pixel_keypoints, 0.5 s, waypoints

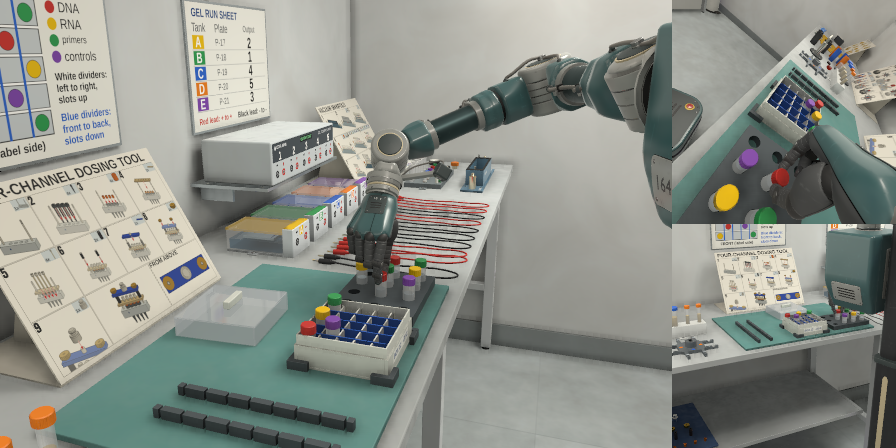R 79 87 1011, 2 96 28, -35 27 -90, 7, tips 15 31 124, 15 63 125, 7 44 71, -10 40 63, -21 39 56. Camera 439, -2 -96 -28

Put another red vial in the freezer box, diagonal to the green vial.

R539414455540517453536522458t501510497i501491497m500500495r500501495l500501497
